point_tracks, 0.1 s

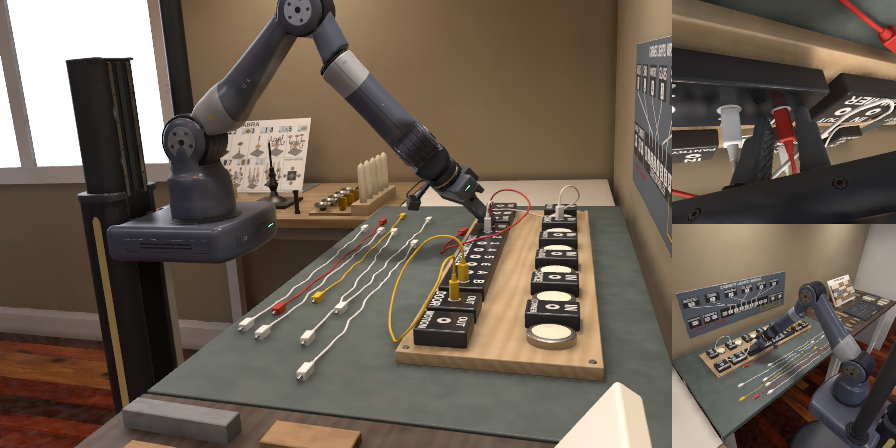R 310 -15 1314, 69 62 37, -32 -19 93, 21. Base. Camera 1187, -7 -97 -22
0: (447.8, 178.9, 1.269)
1: (489.5, 217.8, 1.295)
2: (478.8, 214.2, 1.333)
base: (0.000, 0.000, 0.000)

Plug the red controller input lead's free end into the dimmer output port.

0: (441.2, 171.9, 1.261)
1: (483.3, 211.2, 1.287)
2: (472.7, 207.7, 1.325)
